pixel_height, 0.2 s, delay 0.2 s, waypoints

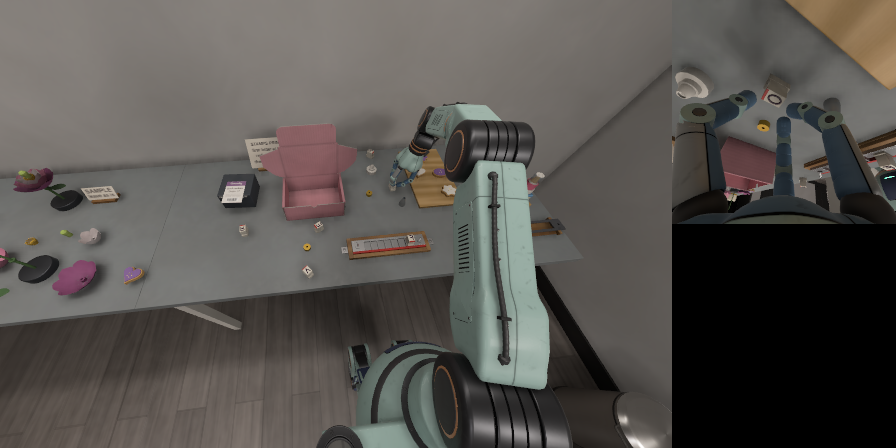R 233 644 605, -24 97 -4, 15 -1 -99, 28, tips 0 -43 146, 10 6 147, -10 5 147. Base. Head -6 57. Camera 700, 0 84 54, 100 0 0

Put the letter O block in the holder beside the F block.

R394185031500498499501t500500500i500501500m500501500 B500500500
